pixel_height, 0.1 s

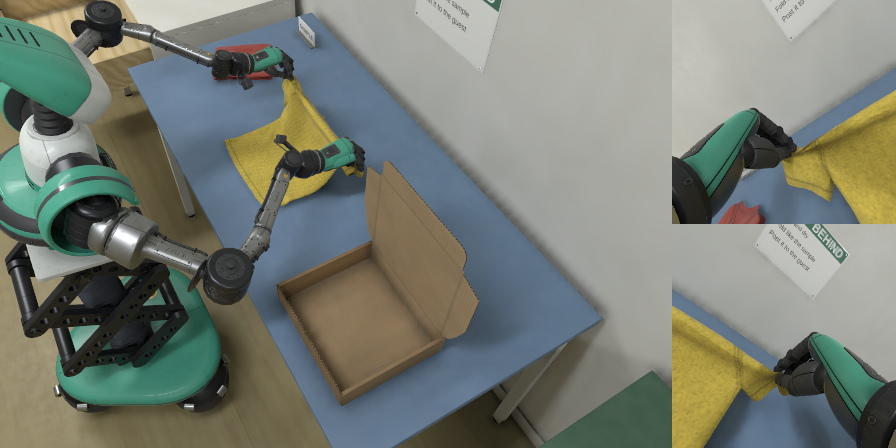R 60 1066 1018, 49 82 29, 71 -57 42, 0, tips 14 41 125, 23 53 126, 3 53 126, -12 47 122, -28 49 109. L -130 1065 1375, 49 82 28, -71 57 -42, 0, tips 14 -45 124, 26 -47 124, 3 -53 127, -13 -47 122, -27 -49 109. Base. Camera 1194, 1 80 60, 100 -1 0

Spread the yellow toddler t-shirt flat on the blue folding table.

R353161131500501500500t504529486i497481492m501491495l500500500 L287074131t505472487i494511495m501512494r500499500l500500500 B500500500
